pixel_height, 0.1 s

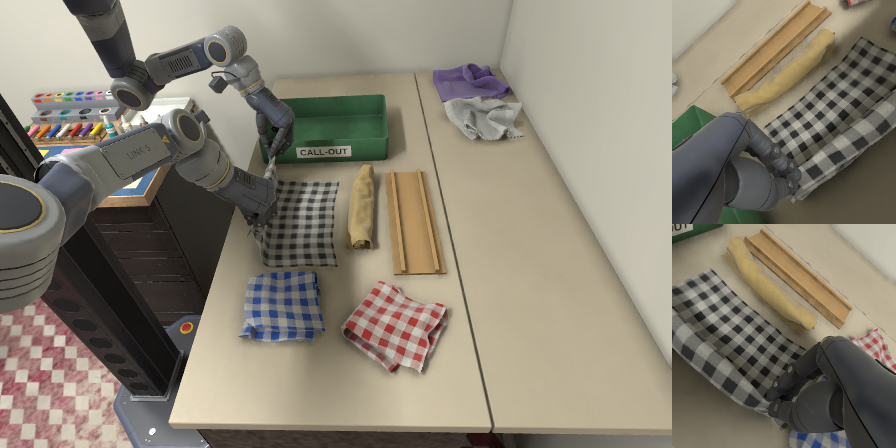R -191 535 576, -19 98 10, 97 17 15, 0, tips 15 40 125, 24 50 126, 8 50 126, -10 43 56, -22 42 51. L -181 534 801, -20 98 -7, -96 -17 24, 0, tips 14 -41 125, 23 -46 124, 6 -52 126, -10 -43 56, -22 -42 51. Base. Camera 641, -5 70 72, 100 7 0

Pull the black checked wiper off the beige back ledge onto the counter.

R249222095499500502500t502523491i497491496m498491495r500500500l500500500 L268154097500500502500t503482493i498507497m500509495r500500500l500500500 B500500500
